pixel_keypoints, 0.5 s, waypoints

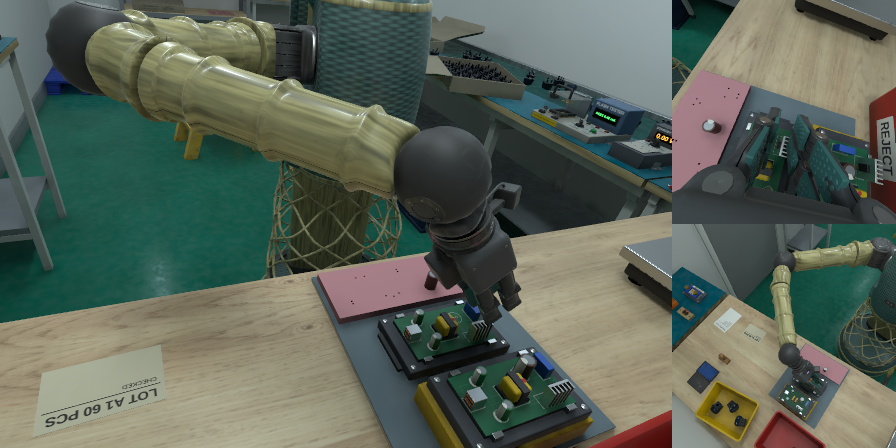R 199 93 526, 45 59 67, 38 55 -75, 20. Camera 441, 11 -82 -56

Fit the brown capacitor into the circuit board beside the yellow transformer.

R595465619600522621628552618
